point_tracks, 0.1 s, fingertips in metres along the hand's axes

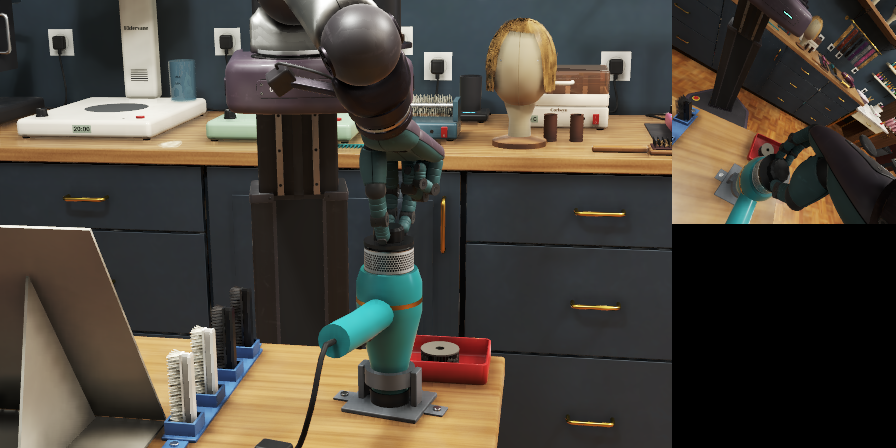R 60 2 1123, 2 97 25, 41 -23 88, 26, tips 15 24 124, 24 65 125, 6 65 125, -10 43 56, -22 42 51. Base. Camera 497, -2 -97 -25
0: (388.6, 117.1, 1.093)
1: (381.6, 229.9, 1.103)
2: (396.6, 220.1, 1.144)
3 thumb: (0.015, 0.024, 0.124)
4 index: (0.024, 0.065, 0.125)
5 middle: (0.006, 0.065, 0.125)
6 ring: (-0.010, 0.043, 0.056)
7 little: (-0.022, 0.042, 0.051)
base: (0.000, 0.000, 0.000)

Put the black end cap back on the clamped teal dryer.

0: (388.7, 117.6, 1.094)
1: (381.6, 228.5, 1.111)
2: (396.8, 222.4, 1.136)
3 thumb: (0.017, 0.043, 0.119)
4 index: (0.022, 0.055, 0.122)
5 middle: (0.006, 0.056, 0.121)
7 little: (-0.021, 0.041, 0.051)
